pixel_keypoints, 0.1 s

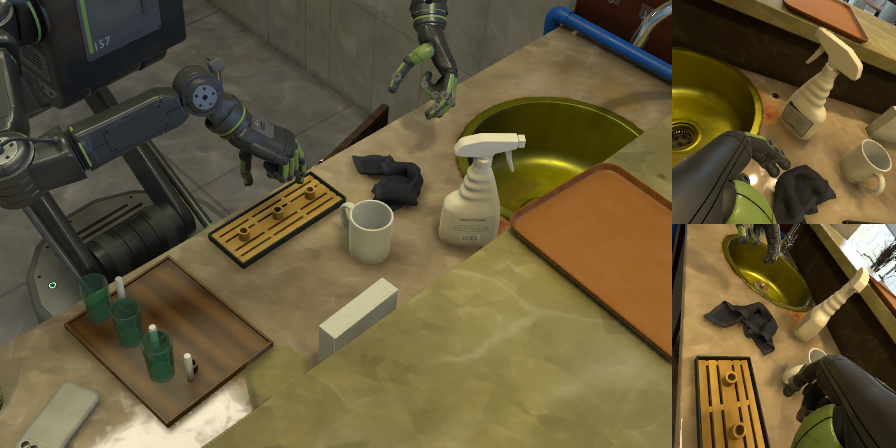R -102 -76 1532, 1 71 71, 100 -4 3, 47, tips 15 3 124, 15 88 125, 6 44 75, -10 40 66, -21 40 59. L 137 -223 1643, -58 81 0, -81 -57 15, 64, tips 15 -7 124, 24 -86 125, 6 -86 125, -10 -40 66, -21 -39 60. Base. Camera 1153, 2 -70 -71

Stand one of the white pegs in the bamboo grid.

R419346483408431485439432484t500513500i500488500m500500500r500500499l500500500 L614231500555292500596333500t500500500i500500500m500501500r500499500l500500499 B500500500
